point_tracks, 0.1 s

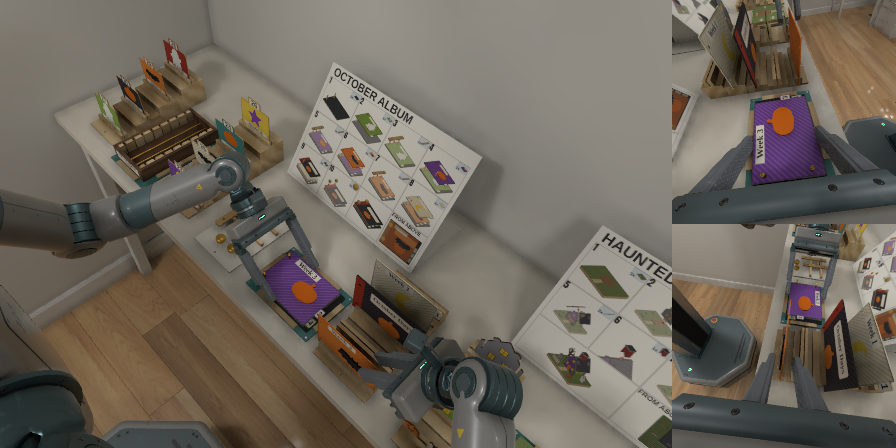R 67 247 854, -48 14 87, 70 -53 47, 30. L -94 115 1052, 45 85 28, -71 53 -47, 109. Base. Camera 922, 5 -63 -78
0: (416.9, 375.1, 0.749)
1: (363.7, 376.1, 0.842)
2: (383.2, 356.6, 0.865)
10: (263.4, 229.5, 1.018)
11: (267.3, 295.4, 1.022)
12: (313.1, 260.1, 1.082)
base: (0.000, 0.000, 0.000)

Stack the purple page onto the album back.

0: (416.9, 375.0, 0.750)
1: (363.8, 376.1, 0.842)
2: (383.3, 356.5, 0.866)
10: (263.1, 230.0, 1.018)
11: (264.2, 298.1, 1.019)
12: (315.3, 258.6, 1.086)
